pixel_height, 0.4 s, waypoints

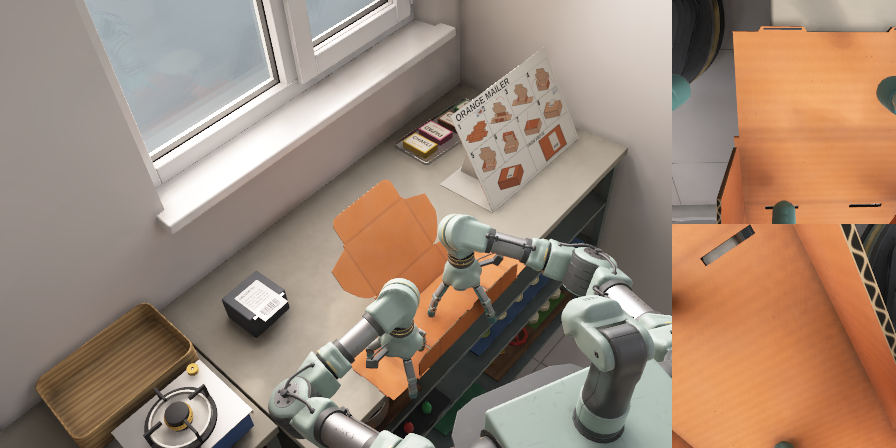R 151 1274 984, 4 100 -4, -26 -3 -96, 142, tips 0 -83 146, 71 41 147, -72 42 146. L -12 1256 807, -2 100 2, -97 -3 25, 121, tips 0 70 147, 62 -35 148, -56 -32 147. Base. Camera 1291, -9 70 71, 99 13 0

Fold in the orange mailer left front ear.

R464305003497500498500t500501500i498498501m501499501 L399383046503460501498t500498500i497502499m497498499 B500500500
